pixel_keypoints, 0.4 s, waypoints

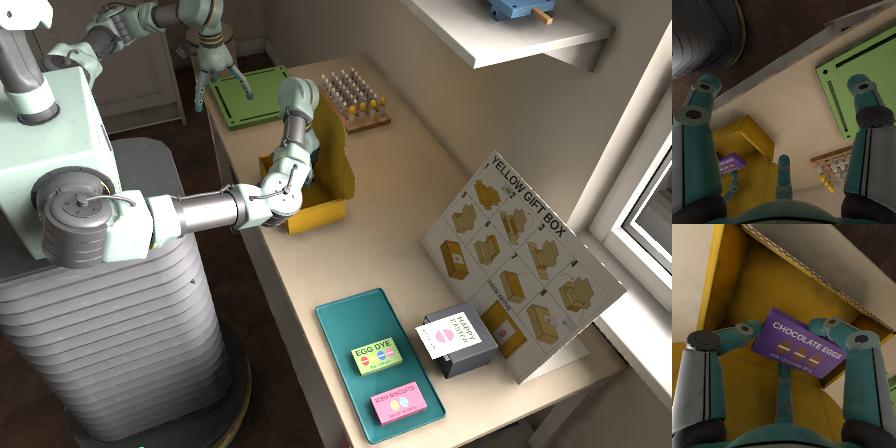R -90 -132 1369, -2 67 74, -39 -69 61, 61, tips 0 -37 146, 35 20 146, -33 20 146. L -319 -362 1457, -1 69 73, -39 -67 63, 142, tips 0 82 147, 71 -41 147, -71 -41 147. Base. Camera 1036, 2 -67 -74

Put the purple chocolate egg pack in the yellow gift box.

R465396531471459533462435525t500507498i486494497m514496497 L378245500378284498392327502t500501500i499500500m500500500 B499501500
